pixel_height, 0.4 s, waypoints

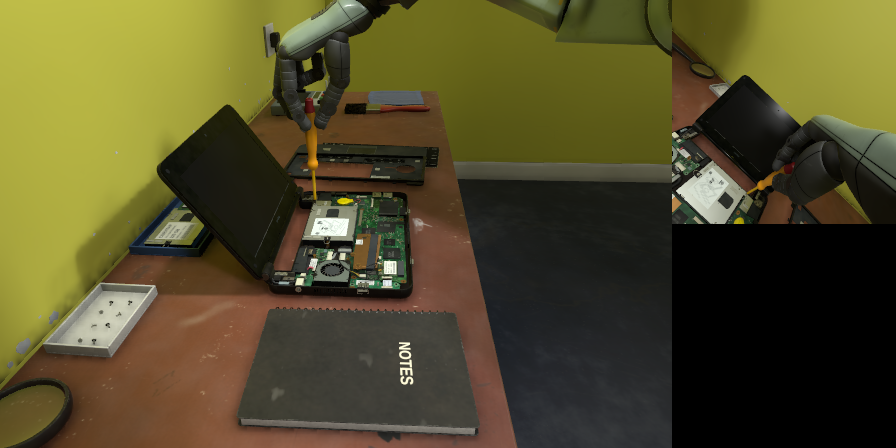R -41 199 675, -7 100 5, -100 -7 -1, 3, tips 21 45 148, 31 66 150, 7 68 149, -14 52 67. Camera 359, -2 49 87, 100 4 0

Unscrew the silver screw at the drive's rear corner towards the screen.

R311117158500441499497t500516494i497491497m500489494r500500500
